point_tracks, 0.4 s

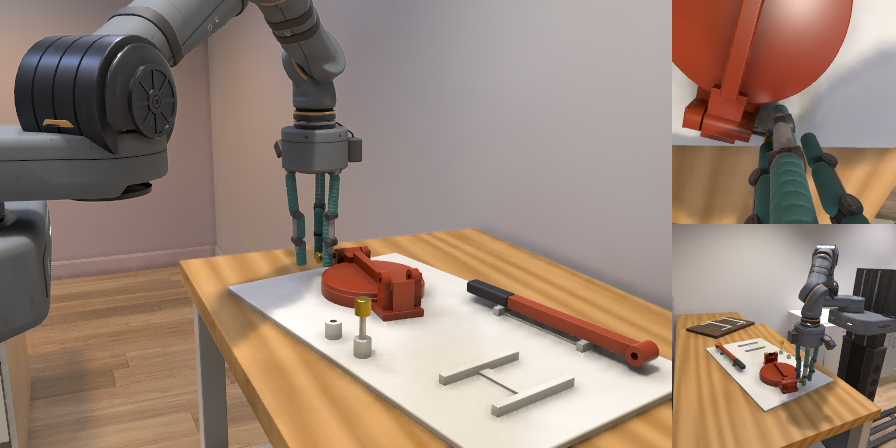R -31 48 1053, 0 97 25, -18 25 -95, 32. Base. Camera 353, 0 -97 -25
0: (314.2, 178.1, 1.023)
1: (318.4, 249.1, 1.077)
2: (311.6, 258.7, 1.028)
base: (0.000, 0.000, 0.000)

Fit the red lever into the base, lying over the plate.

0: (318.9, 151.6, 1.006)
1: (323.3, 223.7, 1.070)
2: (315.7, 235.3, 1.003)
